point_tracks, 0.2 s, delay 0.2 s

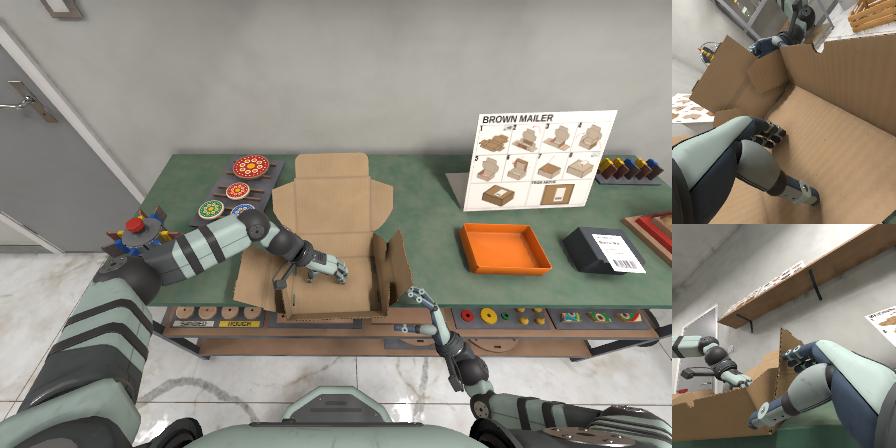R 157 201 612, -96 -21 20, 21 -98 -6, 78, tips 12 -6 105, 18 86 105, 3 85 105, -10 84 102. L -26 153 712, 3 61 79, -100 1 2, 78, tips 13 6 104, 18 -84 105, 3 -85 105, -11 -85 102. Base. Head 0 52. Camera 1469, 0 -62 -79
0: (455.6, 323.7, 0.588)
1: (397.4, 328.7, 0.614)
2: (406.6, 288.7, 0.609)
3: (0.012, -0.006, 0.105)
4: (0.018, 0.086, 0.105)
5: (0.003, 0.085, 0.105)
6: (-0.010, 0.084, 0.102)
10: (322.6, 256.4, 0.617)
11: (307.6, 279.0, 0.713)
12: (343.4, 278.7, 0.711)
13: (0.013, 0.006, 0.104)
14: (0.018, -0.084, 0.105)
15: (0.003, -0.085, 0.105)
16: (-0.011, -0.085, 0.102)
base: (0.000, 0.000, 0.000)
head: (0.001, 0.909)

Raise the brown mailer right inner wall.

0: (472.9, 325.8, 0.558)
1: (415.0, 332.7, 0.622)
2: (415.1, 296.2, 0.598)
4: (0.017, 0.084, 0.105)
6: (-0.010, 0.085, 0.102)
10: (321.6, 260.1, 0.629)
11: (309.2, 282.5, 0.723)
12: (339.1, 282.3, 0.722)
13: (0.014, -0.006, 0.106)
15: (0.003, -0.078, 0.107)
16: (-0.010, -0.085, 0.102)
head: (0.002, 0.907)
